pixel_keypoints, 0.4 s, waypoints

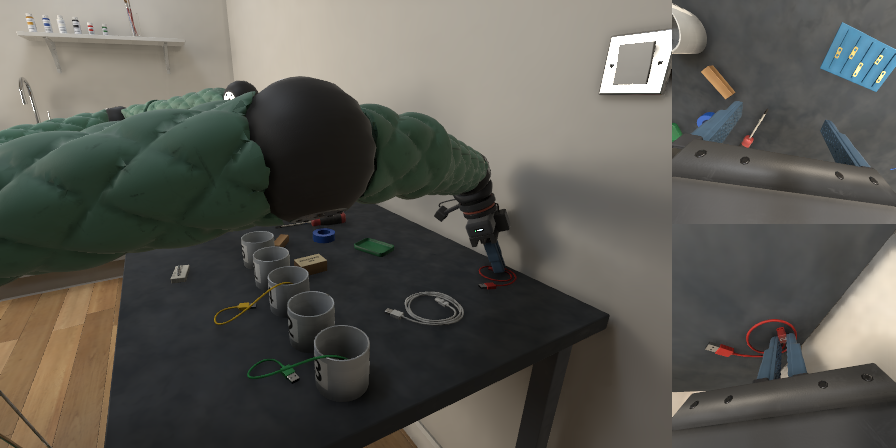R 340 85 758, 40 89 22, 45 -39 80, 10. L -229 -111 963, 1 94 34, -56 -28 78, 110. Base. Camera 360, -1 -94 -34

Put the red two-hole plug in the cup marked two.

R645453479662535485664529476 L409368500 B500500500
